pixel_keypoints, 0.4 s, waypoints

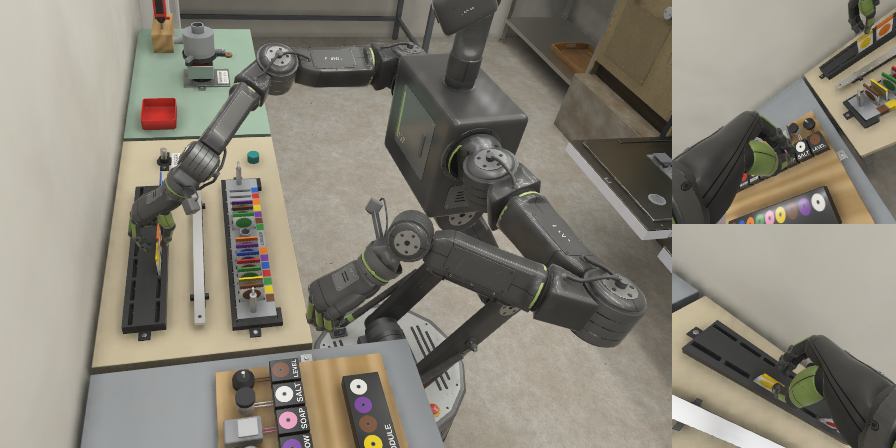R -384 40 1166, -9 74 67, -97 7 -22, 17, tips 15 31 124, 24 63 125, 6 63 125, -10 40 66, -21 39 60. L -14 162 923, -10 73 67, 96 -12 27, 0, tips 15 -42 124, 24 -50 125, 6 -50 125, -10 -42 60, -22 -40 55. Base. Camera 947, 9 -73 -67

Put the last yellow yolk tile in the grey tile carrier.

R314473517329536515314537517t500500500r500500500l499500500 L498570500t500498499i499501500m500501499r500500500l500500500 B500500500
